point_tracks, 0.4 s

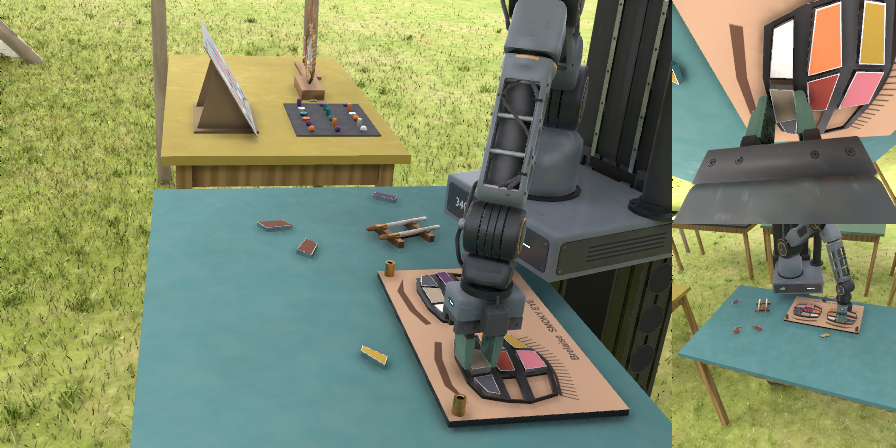R 196 181 1118, -5 92 40, 97 -5 24, 27. Base. Camera 1441, 5 -92 -40
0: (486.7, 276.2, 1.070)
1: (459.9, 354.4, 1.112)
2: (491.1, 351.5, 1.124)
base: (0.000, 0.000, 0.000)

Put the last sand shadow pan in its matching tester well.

0: (486.0, 281.8, 1.074)
1: (468.1, 358.8, 1.119)
2: (481.7, 357.5, 1.124)
